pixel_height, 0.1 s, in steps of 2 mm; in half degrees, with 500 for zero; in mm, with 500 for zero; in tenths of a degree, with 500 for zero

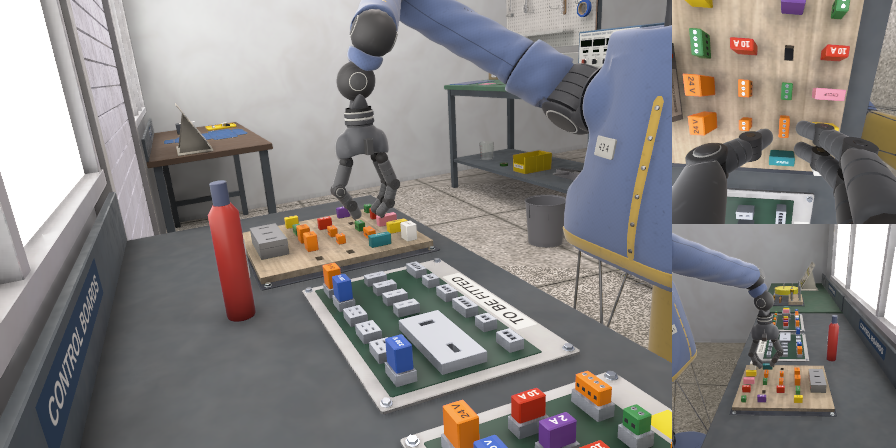R 34 307 1070, 0 100 0, 95 0 31, 28, tips 0 -26 176, 15 24 178, -15 25 178. Base. Camera 1330, -3 30 95, 99 11 0

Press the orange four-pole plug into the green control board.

R366207511500500500501t500500500i500500500m500500500 B500500500
